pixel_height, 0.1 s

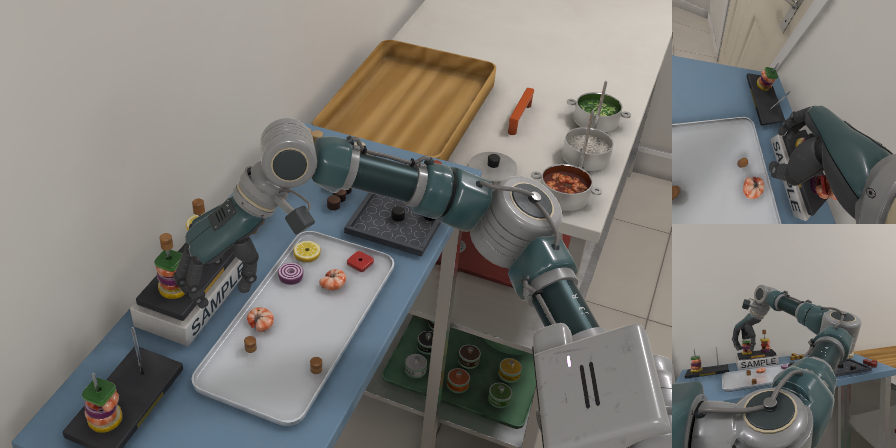R -152 851 857, -1 100 1, -93 0 -36, 44, tips 16 17 124, 24 76 125, 7 77 125, -10 40 66, -21 39 60. Base. Camera 957, 0 65 76, 100 0 0

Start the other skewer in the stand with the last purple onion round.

R241276097500481500499t500500500i500500500m500500500r500500500l500500500 B500500500
